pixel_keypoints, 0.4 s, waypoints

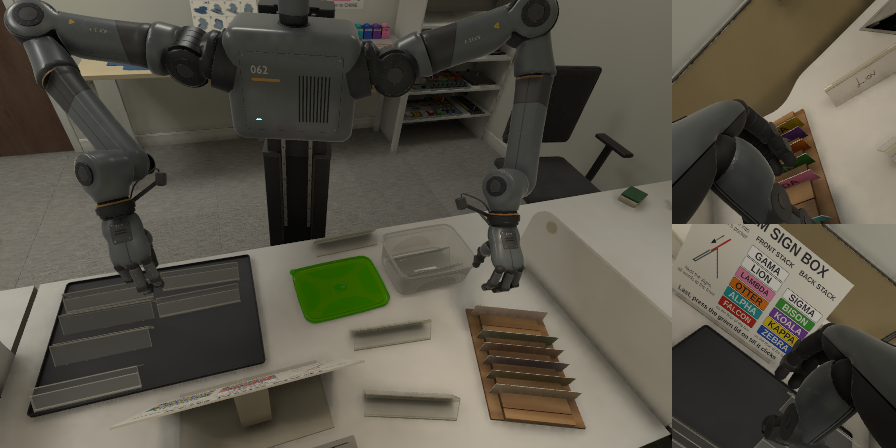R -375 101 742, -1 67 74, 35 70 -62, 40, tips 16 19 123, 26 75 125, 6 75 124, -13 40 66. L 348 130 834, -6 73 68, -13 -68 72, 50, tips 18 6 123, 25 -60 124, 6 -60 124, -14 -60 120. Base. Camera 814, 7 -73 -68

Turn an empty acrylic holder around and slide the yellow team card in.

R339524679353562651354593648t500500500i500500500m500500500r500500500 L668529500643567497654599503t500500500i500500500m500500500r500499500 B500500500
